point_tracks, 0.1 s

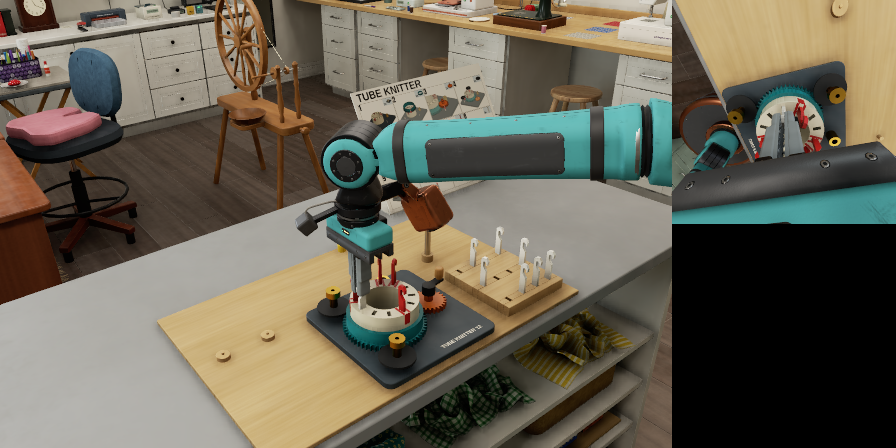R 39 99 991, 5 89 46, -58 -35 74, 4. Camera 674, -5 -88 -46
0: (357.3, 217.9, 0.936)
1: (364.2, 287.9, 0.982)
2: (355.0, 281.6, 1.000)

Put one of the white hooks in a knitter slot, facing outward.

0: (357.3, 217.7, 0.936)
1: (367.1, 289.7, 0.977)
2: (352.3, 279.3, 1.006)
